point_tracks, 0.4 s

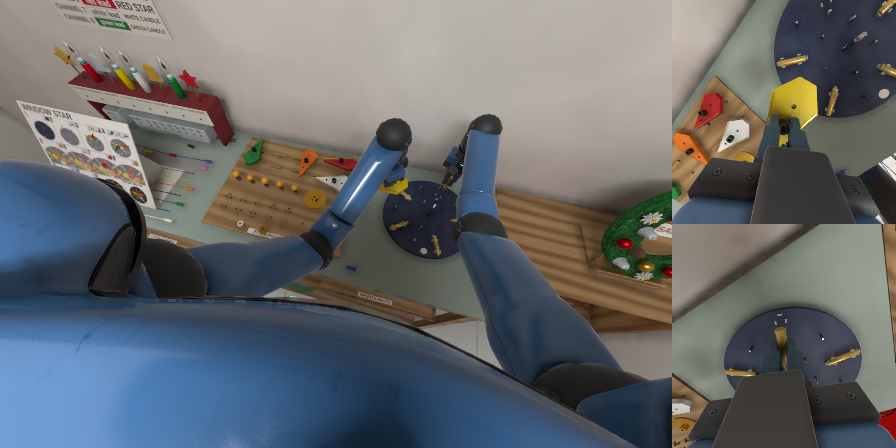R 399 -153 829, 0 45 89, 84 49 -25, 12. L 160 -135 730, 15 26 96, 31 91 -29, 16. Base. Camera 761, 0 -45 -89
0: (464.7, 155.5, 0.722)
1: (443.6, 177.6, 0.833)
2: (452.3, 181.7, 0.825)
10: (389.3, 159.7, 0.615)
11: (388.6, 184.4, 0.725)
12: (384.3, 174.6, 0.735)
base: (0.000, 0.000, 0.000)

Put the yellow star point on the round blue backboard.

0: (458.4, 164.3, 0.757)
1: (440.5, 184.9, 0.866)
2: (445.7, 187.3, 0.861)
10: (404.0, 158.1, 0.624)
11: (398.0, 184.1, 0.732)
12: (396.8, 178.5, 0.740)
